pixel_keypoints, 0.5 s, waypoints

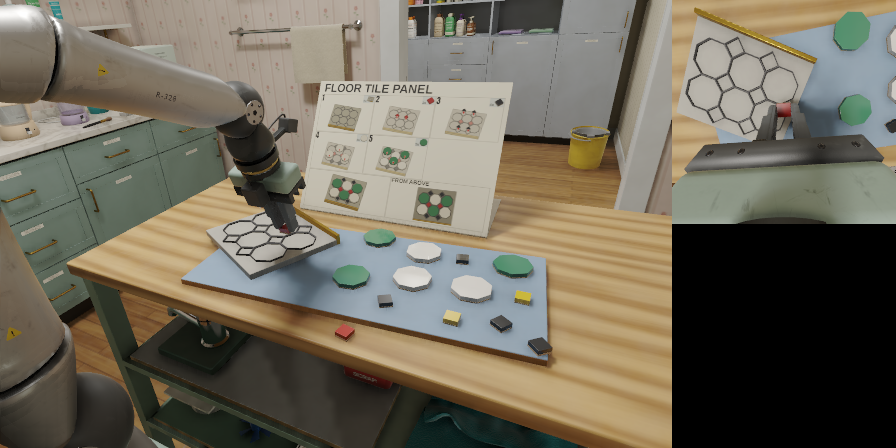R -90 -3 741, 22 70 68, 88 16 -45, 19. Camera 411, -7 -89 -45

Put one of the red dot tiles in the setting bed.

R406408616418479599429481618
